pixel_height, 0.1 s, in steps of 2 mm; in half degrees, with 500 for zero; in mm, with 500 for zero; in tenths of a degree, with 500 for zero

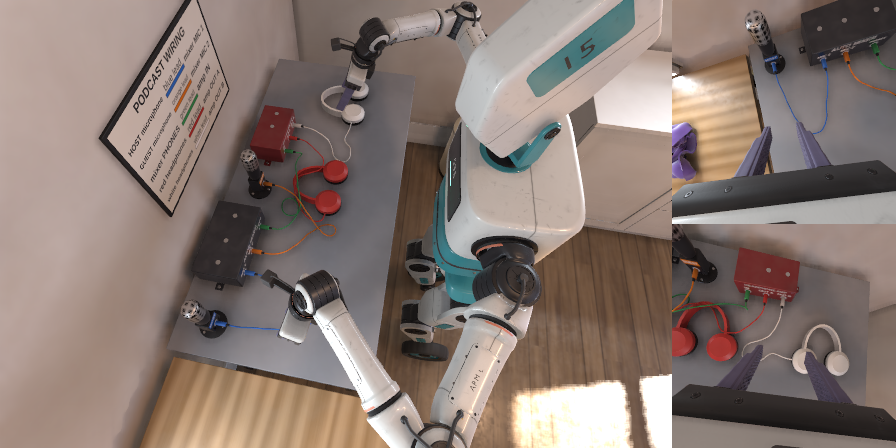R 13 850 888, -29 94 17, 21 -11 97, 77. L -126 855 174, -33 94 -1, 28 11 95, 45. Base. Camera 1854, -1 89 45, 100 1 0

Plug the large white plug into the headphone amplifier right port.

R343094503500500499500 L286322500
